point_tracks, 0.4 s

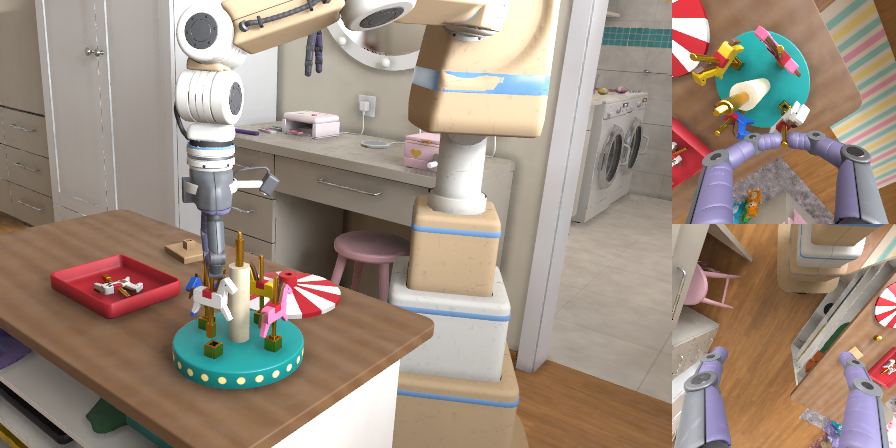R -54 -377 1481, -5 95 30, -14 29 -95, 126, tips 0 -74 146, 0 74 147. L -167 67 822, -5 95 30, 31 30 -90, 3, tips 0 10 129, 0 -9 130. Base. Camera 1177, 5 -95 -30
0: (314.7, 15.6, 1.446)
1: (317.9, 66.4, 1.551)
2: (307.2, 69.2, 1.412)
3: (0.000, -0.074, 0.146)
4: (0.000, 0.074, 0.147)
10: (210.3, 186.5, 0.787)
11: (212.4, 276.3, 0.812)
12: (210.2, 270.0, 0.832)
13: (0.000, 0.010, 0.129)
14: (0.000, -0.009, 0.130)
base: (0.000, 0.000, 0.000)

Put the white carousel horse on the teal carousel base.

0: (314.7, 15.6, 1.446)
1: (317.9, 66.5, 1.551)
2: (307.2, 69.2, 1.412)
10: (212.9, 190.9, 0.790)
11: (214.8, 279.9, 0.816)
12: (213.0, 274.3, 0.834)
13: (0.000, 0.008, 0.127)
14: (0.000, -0.004, 0.127)
